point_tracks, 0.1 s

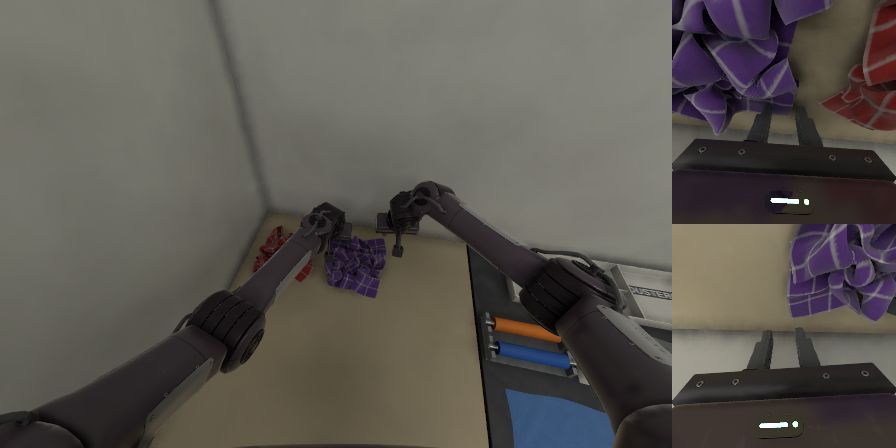R 169 26 856, 3 28 96, -100 -4 4, 28. L -5 46 895, 6 28 96, -99 -11 9, 30. Base. Head 0 49. Camera 1524, 0 -66 -75
0: (397.4, 220.3, 0.741)
1: (398.1, 231.9, 0.855)
2: (382.2, 231.3, 0.857)
10: (330.7, 227.1, 0.780)
11: (325.6, 236.3, 0.897)
12: (341.2, 238.2, 0.892)
base: (0.000, 0.000, 0.000)
head: (0.001, 0.849)

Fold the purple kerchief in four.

0: (397.5, 220.3, 0.741)
1: (398.2, 232.0, 0.855)
2: (382.2, 231.4, 0.857)
10: (331.2, 227.7, 0.785)
11: (326.1, 236.7, 0.902)
12: (341.6, 238.5, 0.897)
